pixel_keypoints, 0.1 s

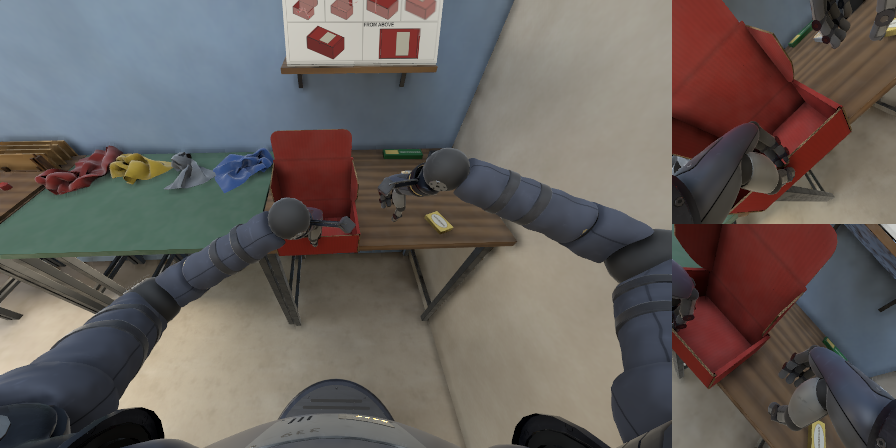R 145 -37 599, 0 66 75, -31 -71 63, 37, tips 15 21 124, 21 73 125, 4 73 125, -12 73 122, -28 76 109. L -56 43 609, 0 66 75, -11 75 -66, 1, tips 15 -38 124, 21 -55 125, 4 -52 126, -13 -53 121, -28 -53 110. Base. Head 1 49. Camera 1425, 0 -66 -75

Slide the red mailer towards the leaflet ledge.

R562423500559491495547467504t500500500i501501500m500500500r500500500l500500500 L475475500478525504479520496t502480493i500505497m500501498r500503500l500501500 B500500500 E499500
